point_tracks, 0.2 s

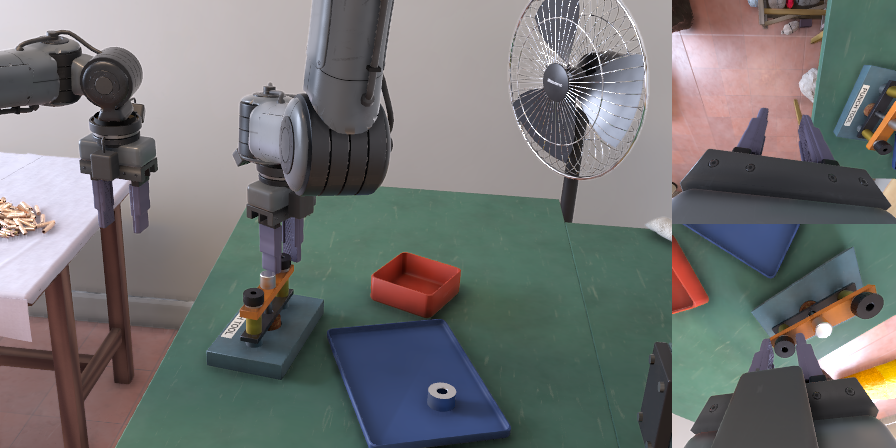R -78 48 1309, -2 91 42, -60 33 -73, 34. L -304 -6 1297, -3 91 42, 96 15 -26, 44. Base. Camera 702, 3 -91 -42
0: (280.7, 179.5, 1.258)
1: (292.9, 249.9, 1.329)
2: (268.6, 263.2, 1.289)
10: (116.0, 139.2, 1.246)
11: (142.6, 221.8, 1.288)
12: (102.4, 215.2, 1.305)
base: (0.000, 0.000, 0.000)

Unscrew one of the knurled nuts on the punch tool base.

0: (280.6, 179.5, 1.258)
1: (288.9, 252.1, 1.322)
2: (272.6, 260.9, 1.296)
10: (115.9, 139.1, 1.246)
11: (142.6, 221.7, 1.289)
12: (102.4, 215.2, 1.305)
